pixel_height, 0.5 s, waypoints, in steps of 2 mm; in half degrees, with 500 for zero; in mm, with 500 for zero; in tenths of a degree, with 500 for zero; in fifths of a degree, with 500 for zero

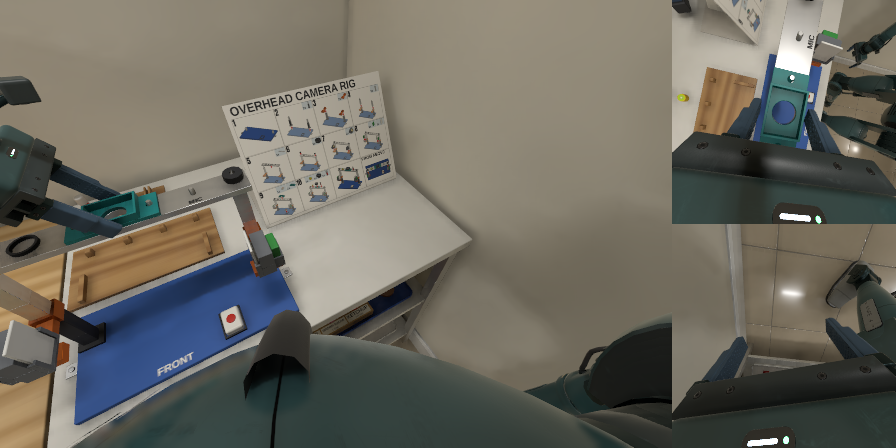R 335 897 82, 1 100 1, -65 1 -76, 110. L -316 273 264, 43 87 24, 48 0 -88, 61. Base. Head -9 49. Camera 1326, 0 75 66, 100 0 0

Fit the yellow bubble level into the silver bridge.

R461423215500500500500 L092204535500500500502 B500500500 E500500
